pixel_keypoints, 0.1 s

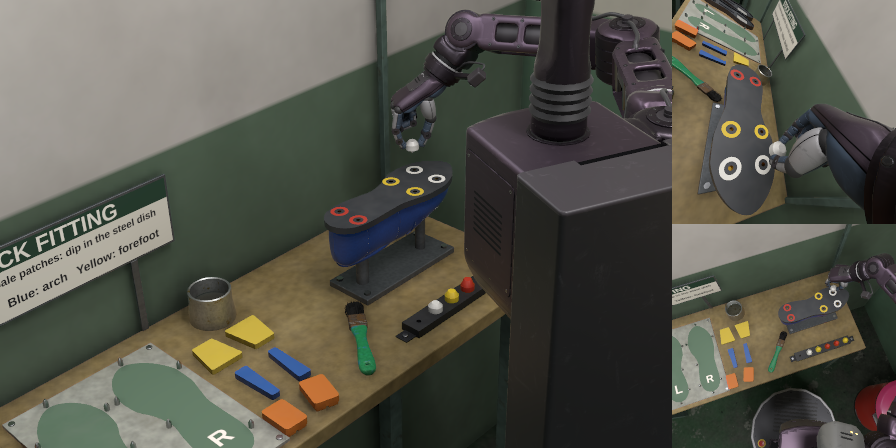R 127 -136 1714, 5 86 50, -99 11 -10, 8, tips 13 25 104, 13 55 105, 5 38 53, -8 34 48, -18 34 43. Base. Camera 959, -5 -86 -50

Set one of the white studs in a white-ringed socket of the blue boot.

R574277505581377506570379506t501513496i502487496m500500500r500500500l500500500 B500500500
